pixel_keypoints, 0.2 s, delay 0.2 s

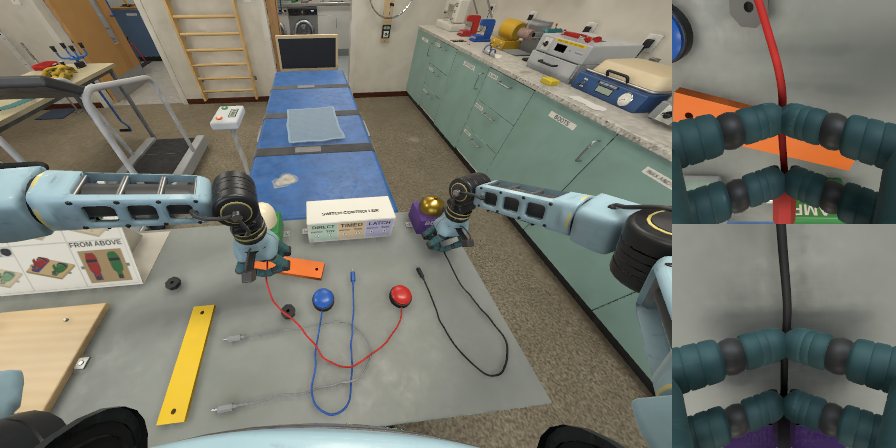R 319 73 688, 0 71 70, -99 8 -7, 0, tips 19 -5 109, 19 7 109, -19 7 107, -19 -7 107. L -158 105 520, 0 66 75, -99 8 -7, 0, tips 19 4 110, 19 -7 110, -19 -6 107, -19 7 107. Base. Camera 588, 0 -66 -75

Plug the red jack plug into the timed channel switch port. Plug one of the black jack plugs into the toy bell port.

R615489506604531506598532506t500509493i500488491m500492494r500508494 L417519500t500491493i500513489m500507494r500493494 B500500500
